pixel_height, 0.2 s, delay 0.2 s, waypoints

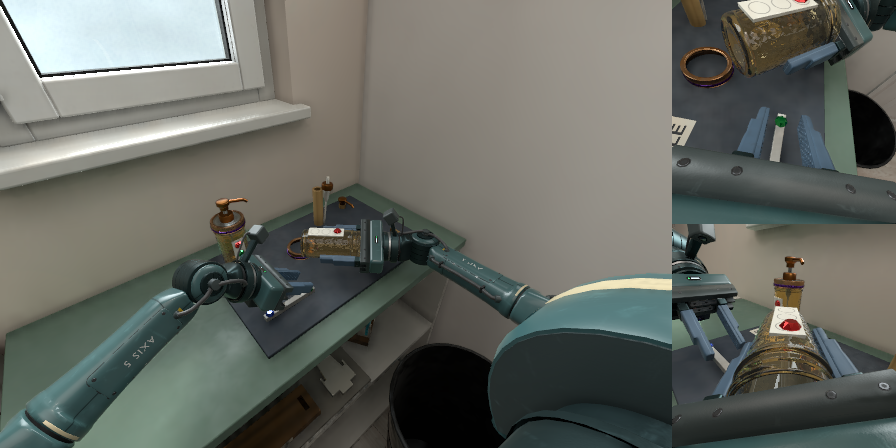R -19 412 492, -100 2 8, 7 -29 95, 65. L -74 442 411, 61 58 54, 66 0 -75, 34. Base. Head -31 36. Camera 501, 0 59 81, 100 0 0

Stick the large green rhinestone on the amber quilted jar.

R327243090499500501493 L305282045500500500496
